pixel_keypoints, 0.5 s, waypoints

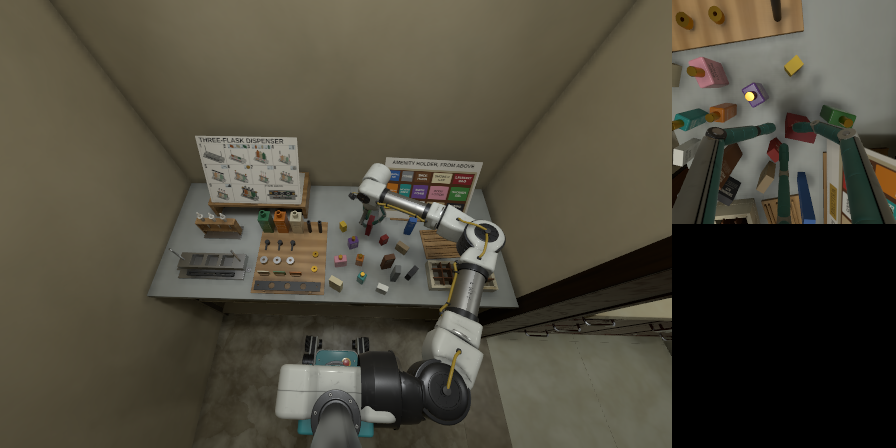R 142 -9 1118, 1 51 86, 64 -67 39, 30, tips 0 -21 199, 19 11 200, -19 11 200. Base. Camera 1100, 0 -50 -87

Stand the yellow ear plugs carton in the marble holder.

R509471566504496564512489558t500500500i500500500m500500500 B500500500
